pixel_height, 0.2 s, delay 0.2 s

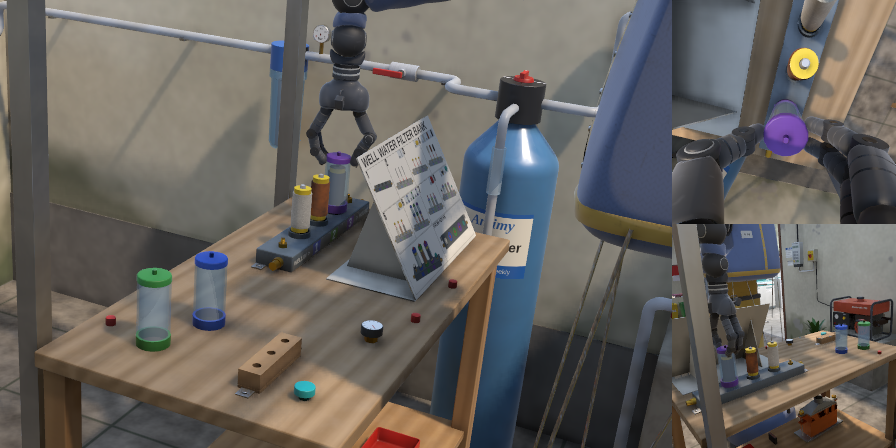R 60 629 2129, 1 100 0, -98 1 21, 49, tips 0 -35 176, 15 36 177, -15 36 178. Base. Camera 798, 3 35 94, 100 -8 0

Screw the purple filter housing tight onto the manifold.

R338156168501592501486t500504499i500497500m500497500 B500500500
